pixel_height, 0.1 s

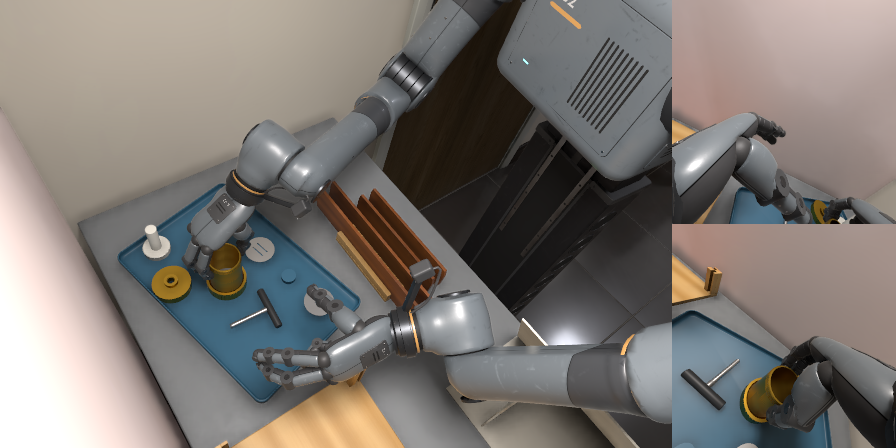R -102 747 425, 0 100 0, -79 0 -61, 48, tips 16 14 123, 26 79 124, 6 77 124, -13 42 57. L 15 633 266, -79 37 48, 52 -1 86, 96, tips 17 13 122, 29 -106 123, 6 -107 125, -13 -40 67. Base. Camera 832, 10 82 56, 99 -12 0

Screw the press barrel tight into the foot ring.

R222260080501527501485t503528494i499485498m500489498r500500500 L289325198t500500500r500500500 B500500500
